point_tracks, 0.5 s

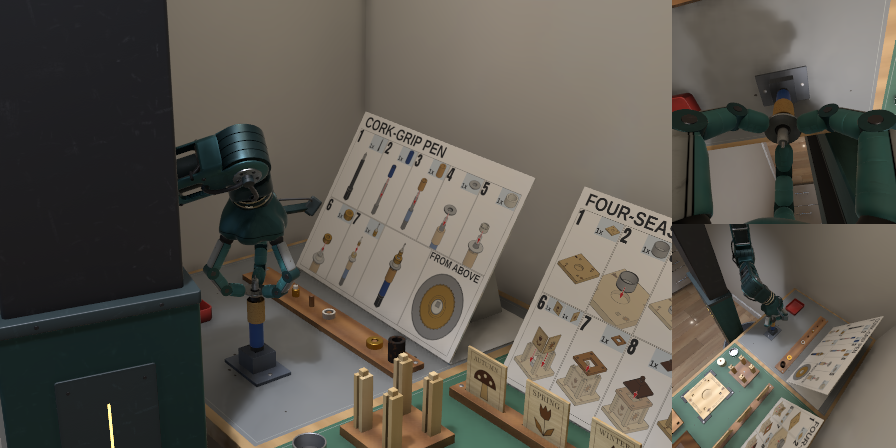R -115 99 1501, 0 93 38, -9 38 -92, 31, tips 0 -25 136, 20 11 136, -20 12 136. Base. Camera 1584, 0 -93 -38
0: (252.3, 214.2, 1.455)
1: (257.1, 284.7, 1.524)
2: (251.6, 300.2, 1.477)
3: (0.000, -0.025, 0.136)
4: (0.020, 0.011, 0.136)
5: (-0.020, 0.012, 0.136)
base: (0.000, 0.000, 0.000)

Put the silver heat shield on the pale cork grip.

0: (252.2, 218.3, 1.458)
1: (256.6, 290.6, 1.520)
2: (252.6, 301.8, 1.486)
3: (0.000, -0.023, 0.135)
4: (0.017, 0.007, 0.134)
5: (-0.018, 0.009, 0.134)
base: (0.000, 0.000, 0.001)
